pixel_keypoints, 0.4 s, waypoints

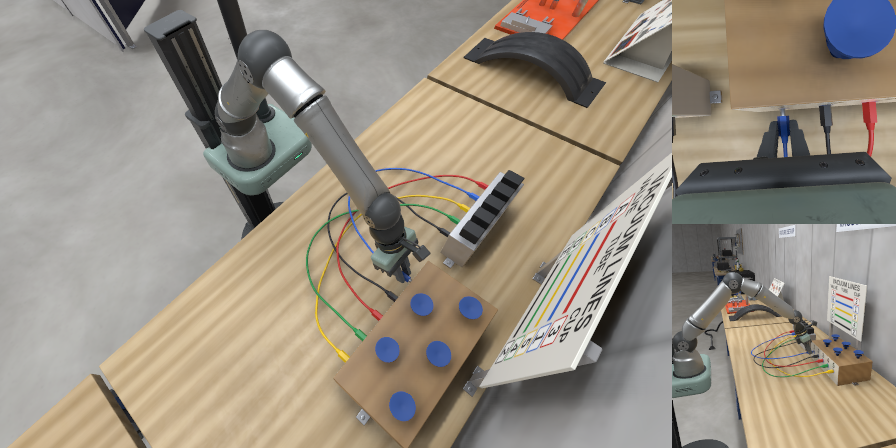R 166 124 798, 33 68 66, -66 67 -35, 16. Base. Camera 822, -6 -51 -86

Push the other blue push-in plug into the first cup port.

R559532494572573491567582497
